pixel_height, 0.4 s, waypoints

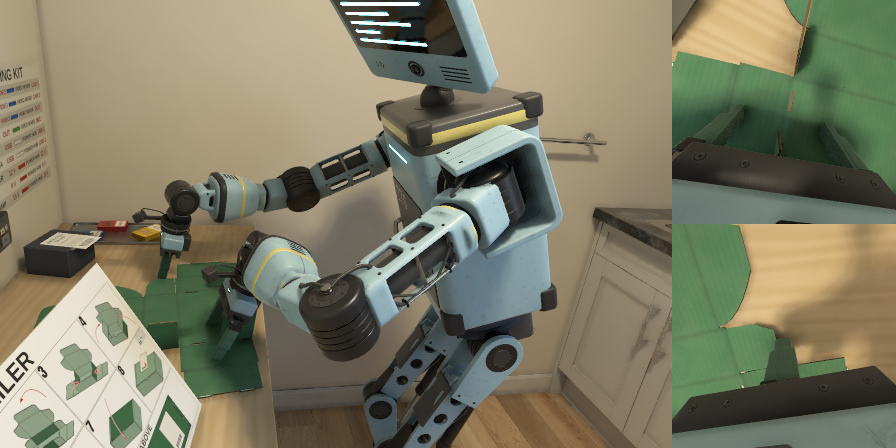R -386 580 1069, -24 97 -6, -32 -2 95, 0. L -196 581 821, -43 89 -16, -35 0 94, 106. Base. Camera 599, 3 36 93, 100 -9 0

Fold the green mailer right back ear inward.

R161268038498499500501 L214344000500500502499 B500500500
